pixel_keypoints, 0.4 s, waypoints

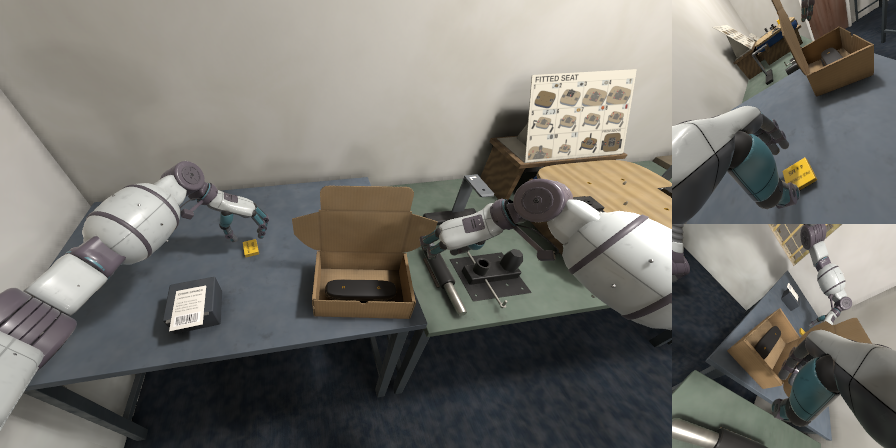R 278 69 745, -1 41 91, -100 4 -3, 35, tips 21 30 153, 30 85 154, 6 85 154. L -285 33 928, 1 72 69, -95 22 -22, 62, tips 21 -17 153, 33 -99 155, 9 -99 155. Base. Head 5 44. Camera 741, 0 -72 -69

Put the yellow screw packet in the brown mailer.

R626512501618538501594539501t500500500i500500500 L408491547402535542429525544t500502500i500498500m500498500 B500500500
